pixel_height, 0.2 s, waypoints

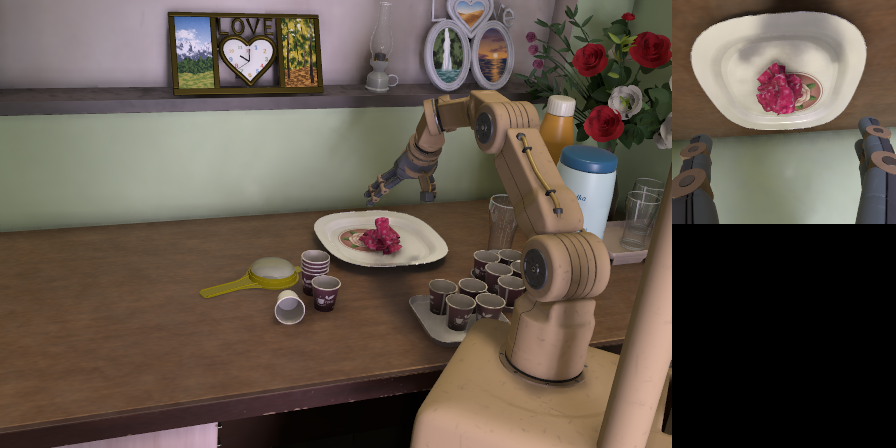R 173 581 1447, -15 86 50, -96 0 -29, 106, tips 0 -64 122, 10 63 123, -10 63 123. Camera 735, 3 41 91, 100 -8 0

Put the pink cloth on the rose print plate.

done
